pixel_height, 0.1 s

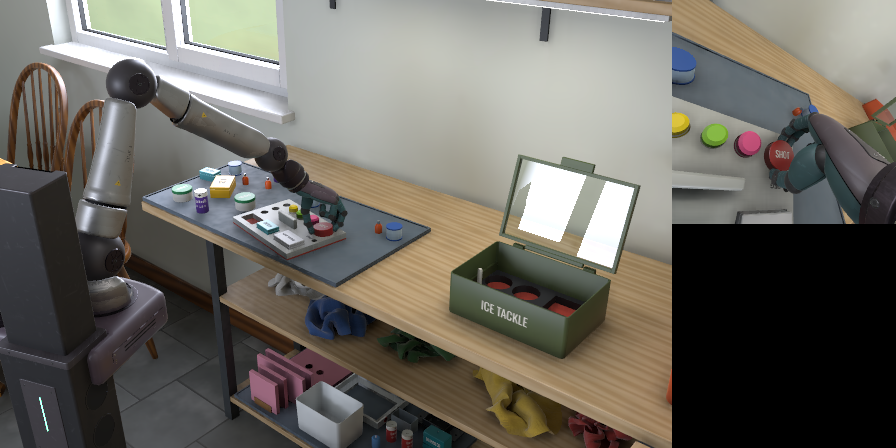R -52 838 1674, 3 100 -4, 95 -2 31, 41, tips 15 19 124, 24 75 126, 6 74 125, -10 43 56, -22 41 51. Base. Camera 879, -1 44 90, 100 2 0

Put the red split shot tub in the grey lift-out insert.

R322226040500500500502t500498500i500502500m500502500r500499500l501500501
